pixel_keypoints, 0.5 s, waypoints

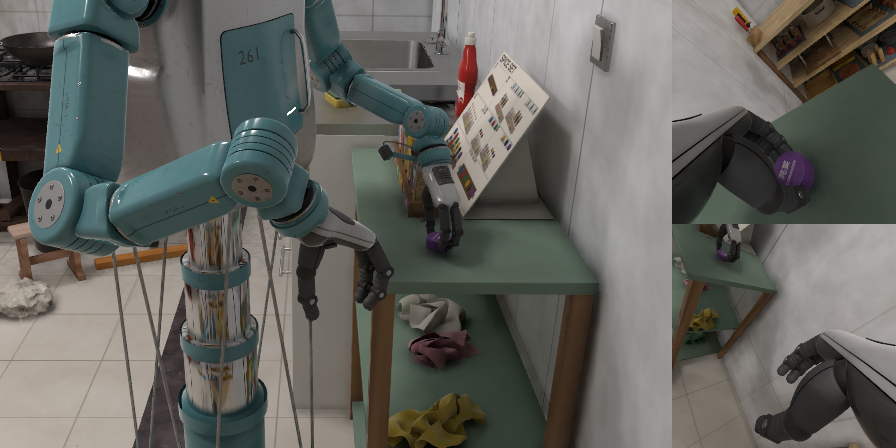R 4 91 928, -2 91 41, 86 -20 47, 54, tips 15 12 124, 21 81 126, 4 81 125. L 195 26 1518, -1 91 41, -36 -39 85, 40, tips 15 -18 124, 21 -73 125, 4 -73 125. Base. Camera 680, 1 -91 -41

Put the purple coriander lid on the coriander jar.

R504474500477625501527604499t500501500i500500500m500500500 L603340521589424512608433528t501483497i500512498m500507499 B500500500
